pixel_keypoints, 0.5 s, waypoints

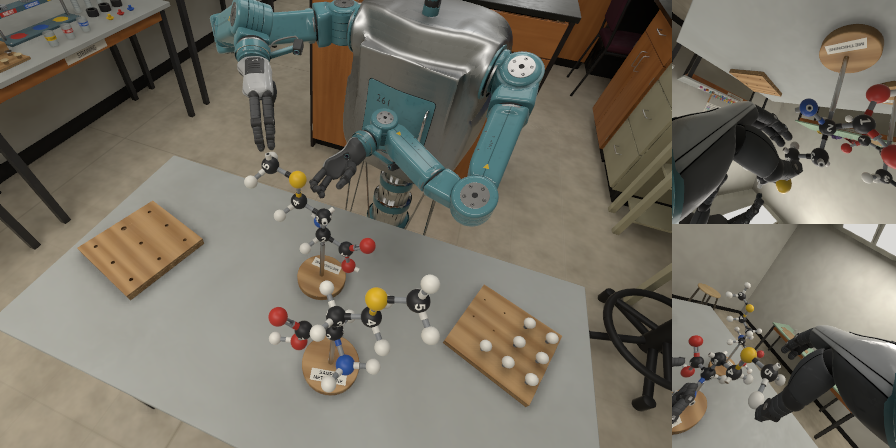R -128 -168 660, 5 88 48, 7 47 -88, 88, tips 15 -5 124, 24 98 125, 6 98 125. L -13 -80 764, -24 63 -74, 86 -22 -46, 34, tips 15 -22 125, 24 -71 126, 6 -71 125. Base. Camera 779, 5 -64 -77

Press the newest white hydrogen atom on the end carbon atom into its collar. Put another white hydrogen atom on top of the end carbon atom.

R425278513435368514431390507t500500500i500500500m500500500 L553465477570531529546535512t500501500i500500500m500500500 B500500500
